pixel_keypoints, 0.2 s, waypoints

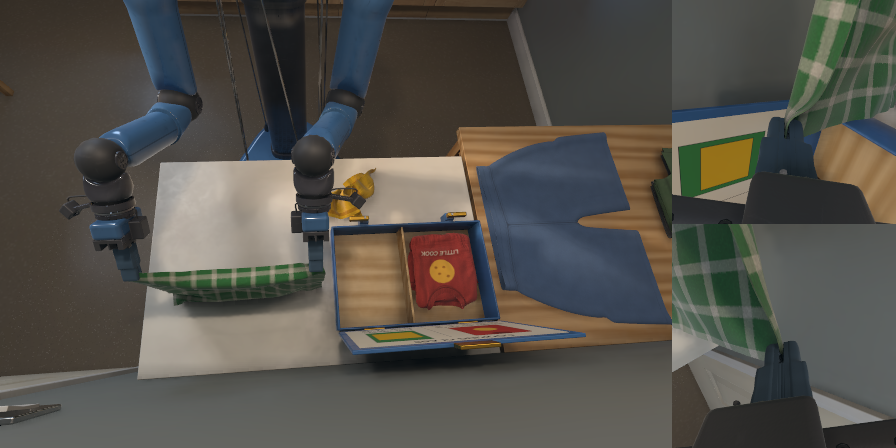R -401 97 669, 1 93 38, 10 37 -92, 2. L -41 83 701, 0 93 38, -10 -38 92, 2. Base. Camera 947, 7 -31 -95

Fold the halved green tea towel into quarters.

R285482524303562523299567532 L479473520480549520480555529 B500500500
